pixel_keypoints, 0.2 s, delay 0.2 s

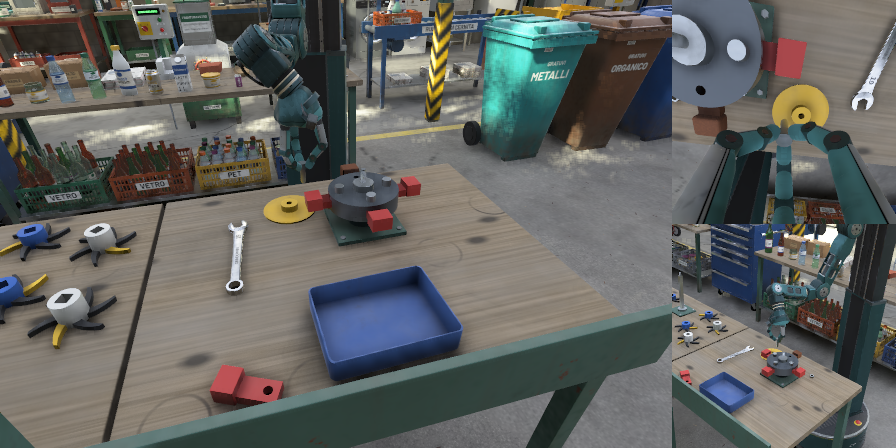R -74 -136 830, 3 82 57, -99 -5 13, 13, tips 0 -14 152, 12 7 151, -14 8 152. Base. Camera 478, -3 -82 -57

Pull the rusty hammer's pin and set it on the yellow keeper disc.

R444348525458426521441424526t500527483i469482474m532481474 B500500500
